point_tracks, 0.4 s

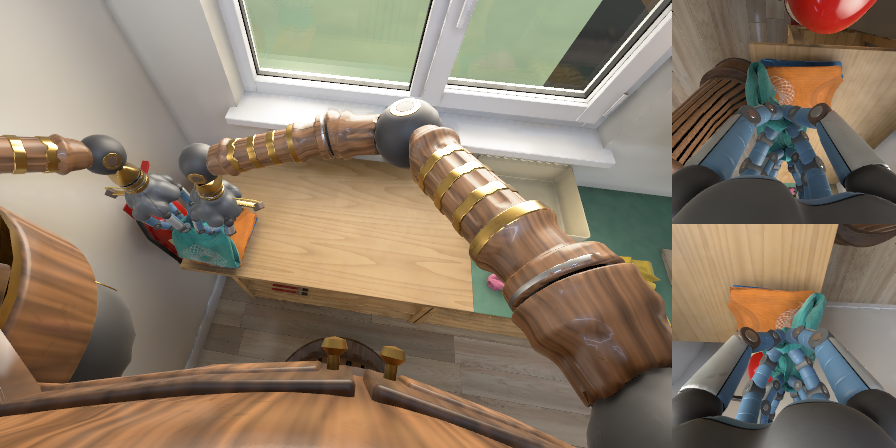R -320 3 864, -15 45 88, -77 51 -39, 11, tips 0 -10 179, 13 3 180, 0 20 176, -16 3 178. L -441 -7 865, 15 48 86, -62 -64 46, 9, tips 0 10 178, 12 -2 180, -1 -19 175, -16 -3 178. Base. Camera 1779, 0 -47 -88
0: (215.4, 202.8, 0.758)
1: (228.5, 221.3, 0.870)
2: (218.7, 226.7, 0.858)
3: (0.000, -0.010, 0.179)
4: (0.013, 0.003, 0.180)
5: (0.000, 0.020, 0.176)
6: (-0.016, 0.003, 0.178)
10: (154.2, 197.5, 0.761)
11: (180.1, 217.4, 0.871)
12: (184.0, 223.8, 0.858)
13: (0.000, 0.010, 0.178)
14: (0.012, -0.002, 0.180)
15: (-0.001, -0.019, 0.175)
16: (-0.016, -0.003, 0.178)
base: (0.000, 0.000, 0.000)

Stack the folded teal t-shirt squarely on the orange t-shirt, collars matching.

0: (216.5, 204.8, 0.765)
1: (227.5, 223.7, 0.875)
2: (221.2, 227.2, 0.867)
3: (0.000, 0.002, 0.171)
4: (-0.007, 0.000, 0.167)
5: (0.000, 0.009, 0.170)
6: (0.002, 0.000, 0.168)
10: (155.8, 199.4, 0.768)
11: (181.8, 219.9, 0.876)
12: (184.5, 224.3, 0.867)
13: (0.000, -0.015, 0.161)
14: (-0.026, 0.000, 0.149)
15: (0.000, 0.010, 0.155)
16: (0.020, 0.000, 0.151)
